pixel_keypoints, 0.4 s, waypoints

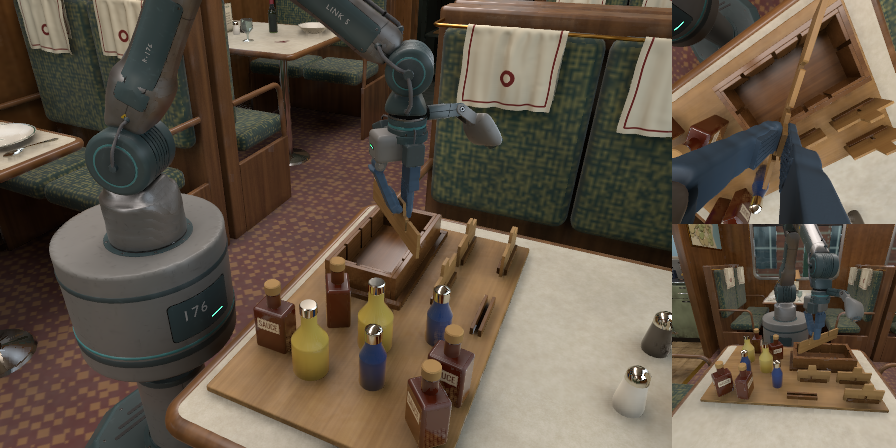R 119 -27 970, 1 87 49, 97 -14 21, 5. Base. Camera 619, -1 -87 -50

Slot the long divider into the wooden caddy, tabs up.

R548386529541477533552479522 B500500500
